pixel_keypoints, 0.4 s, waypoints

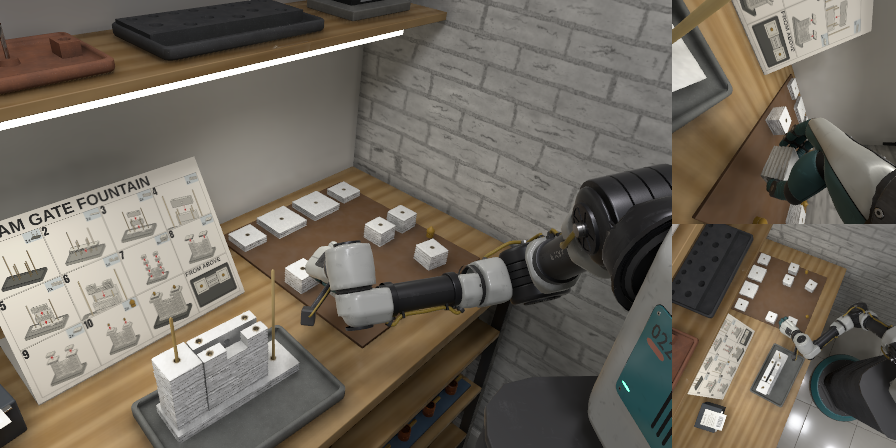R 4 124 1047, 34 48 81, -72 -43 55, 49, tips 16 14 124, 21 77 125, 3 77 125, -13 77 121, -27 72 109. Base. Camera 1575, 6 -83 -56

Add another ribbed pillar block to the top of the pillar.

R403504404447569407428549406t499521497i500489498m500493499r500498500l500500500 B500500500
